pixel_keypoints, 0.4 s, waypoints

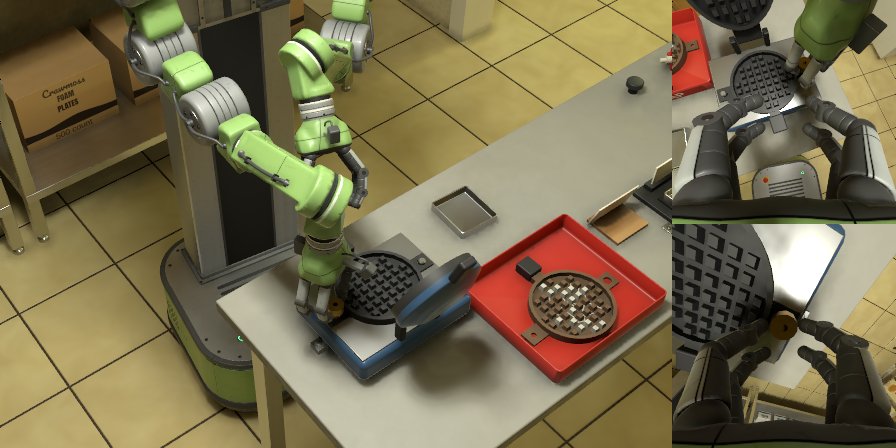R -18 130 1651, 0 69 73, -45 65 -61, 32, tips 19 -24 147, 18 24 146, -18 24 147, -18 -24 146. L -1 -35 1671, 19 97 16, -95 23 -21, 46, tips 18 31 147, 18 -31 147, -18 -31 147, -18 32 147. Base. Camera 1390, 0 -68 -73

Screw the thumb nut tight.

R491539502497603497485615508t500522492i500472487m500470487r500528488 L485366500481474500516462500t500501500i500500500m500500500r500500500 B500500500
